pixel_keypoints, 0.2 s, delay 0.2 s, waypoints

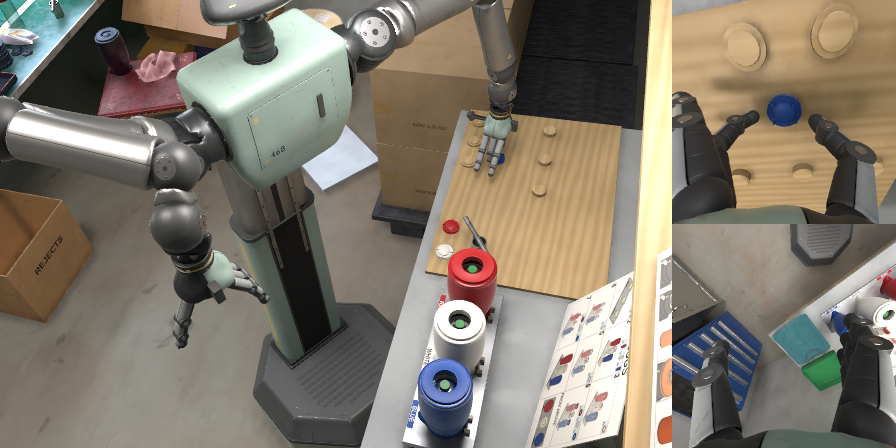R -194 148 1130, 11 63 77, 78 -54 32, 126, tips 0 -75 145, 23 74 147, 0 74 147, -23 74 147. L 480 -218 2032, 12 64 76, 51 -70 50, 57, tips 0 39 145, 23 -98 133, 0 -37 146, -23 -103 129. Base. Camera 2300, -12 -63 -76

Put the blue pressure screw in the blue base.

R363568500346670500419593499i500500500m500500500r500500500 L660352508664383508653410506t500500500i500496496m500500500r500500500 B500500500
